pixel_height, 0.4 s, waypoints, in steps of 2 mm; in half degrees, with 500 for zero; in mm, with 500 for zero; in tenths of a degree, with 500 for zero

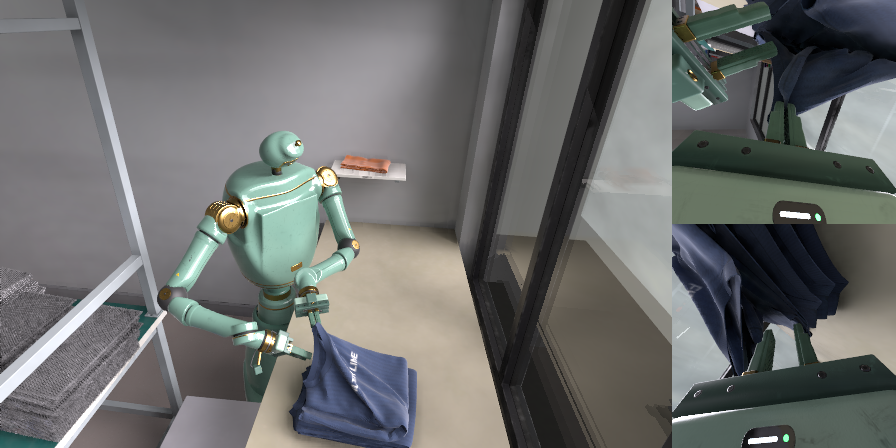R -91 965 924, 85 52 8, -47 70 54, 27. L -53 881 950, 24 24 -94, 97 -1 24, 3. Base. Camera 1877, 0 47 88, 100 -1 0

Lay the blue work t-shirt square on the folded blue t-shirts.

R305354458540524507508 L316329498500500500502 B500500500
